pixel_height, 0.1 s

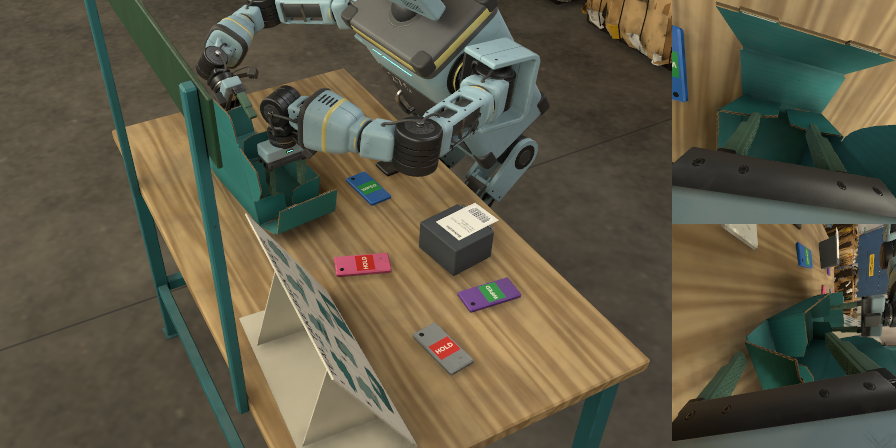R -258 1104 1714, 48 49 -73, 27 -87 -40, 110. L -142 1082 1433, -1 100 0, -84 -1 -54, 65. Base. Camera 1172, -2 64 77, 100 3 0

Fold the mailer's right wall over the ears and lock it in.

R248122086501500501500 L287189073500500499502 B500500500
